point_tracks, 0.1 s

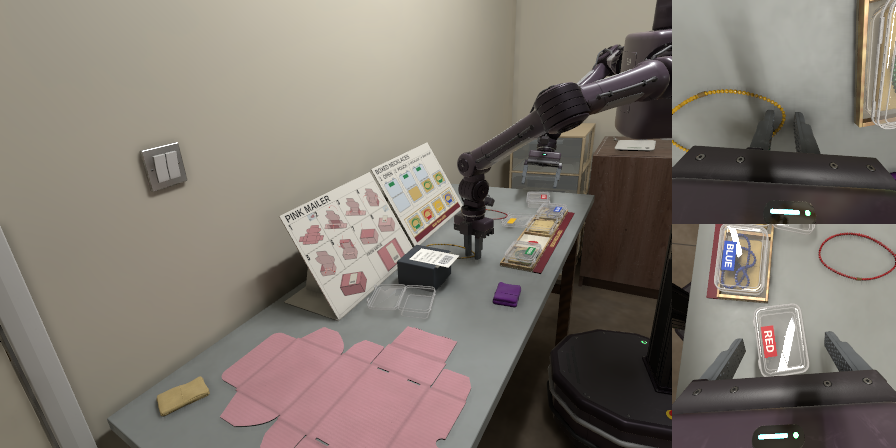R 789 -160 1611, -22 97 -4, -88 -18 44, 102. L 423 91 1277, 11 93 36, 58 23 -78, 24. Base. Camera 605, -11 -93 -36
0: (544.3, 152.0, 1.616)
1: (555.5, 184.0, 1.585)
2: (521.3, 179.8, 1.638)
10: (472.4, 216.2, 1.234)
11: (478.3, 254.6, 1.259)
12: (466.3, 250.5, 1.294)
base: (0.000, 0.000, 0.000)

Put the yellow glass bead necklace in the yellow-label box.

0: (544.3, 152.0, 1.616)
1: (555.5, 184.0, 1.584)
2: (521.3, 179.8, 1.638)
10: (472.5, 216.2, 1.234)
11: (475.1, 253.5, 1.269)
12: (469.6, 251.6, 1.285)
